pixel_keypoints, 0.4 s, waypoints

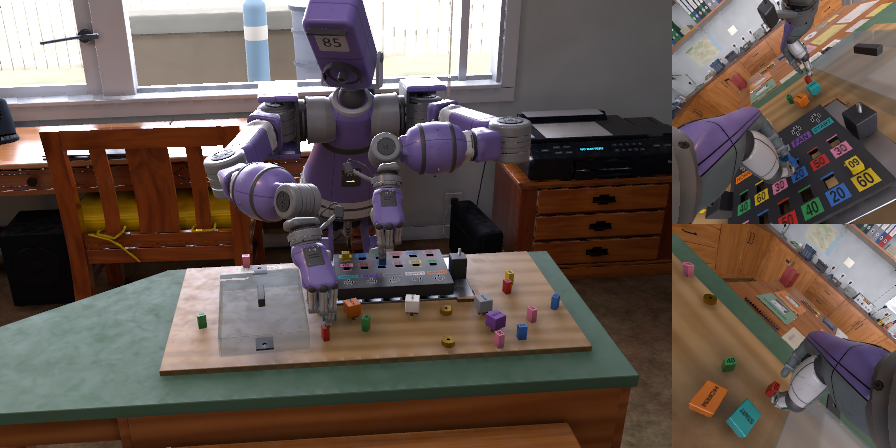R -21 172 1365, 2 91 42, 31 39 -87, 15, tips 15 25 125, 15 68 126, 7 43 74, -10 40 66. L 101 62 1565, 2 91 41, -6 -41 91, 2, tips 15 -34 124, 16 -56 125, 7 -45 62, -10 -43 56. Base. Camera 1633, -2 -91 -41

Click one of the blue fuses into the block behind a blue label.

R486550500486628498491640502t500501500i500500500m500500500r500500500 L544469499543542498545547502t502488497i502511496m500500500r500501501 B500500500
